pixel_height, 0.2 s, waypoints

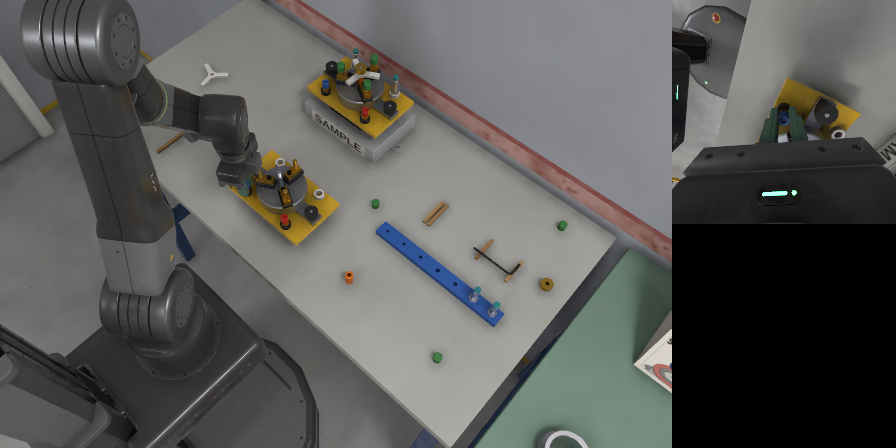R -208 996 659, 1 100 0, 23 0 97, 14. Base. Camera 1068, -1 87 49, 100 1 0

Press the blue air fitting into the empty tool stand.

R244185073500500500510 B500500500
